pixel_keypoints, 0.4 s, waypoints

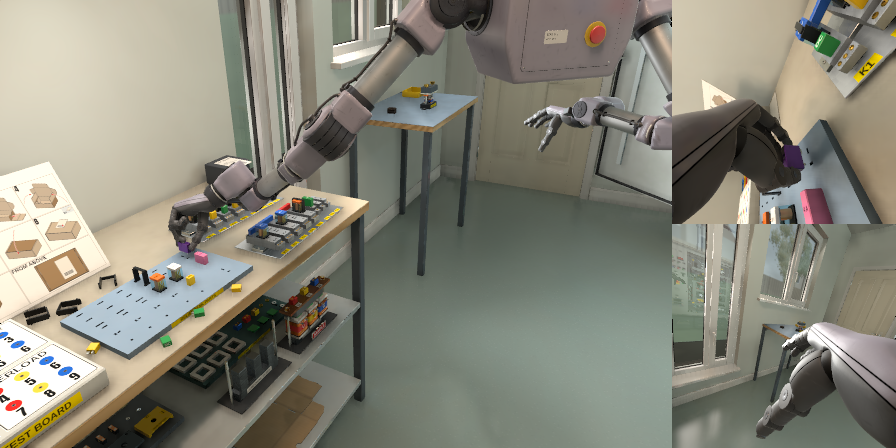R 609 -271 1528, -46 59 67, -6 -77 64, 96, tips 15 -12 123, 26 105 124, 5 106 125, -16 106 122, -40 102 103. L -396 48 1298, -28 96 -7, 92 24 -31, 19, tips 15 -18 125, 22 -62 126, 5 -41 112, -11 -40 66, -27 -38 59. Base. Camera 655, -3 -90 -44

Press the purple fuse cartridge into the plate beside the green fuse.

R727322500i500500500r500500500 L383414513373481515366477511t502485499i499509497m500499501r500500500l500500500
